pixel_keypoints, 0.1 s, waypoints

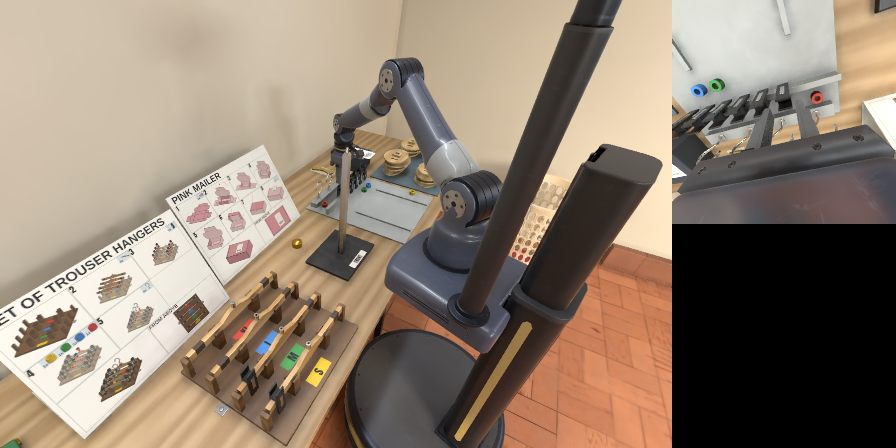R 22 -181 1325, -4 79 61, -49 52 -70, 33. Base. Camera 776, 4 -80 -60

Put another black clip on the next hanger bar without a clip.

R506391502 B500500500
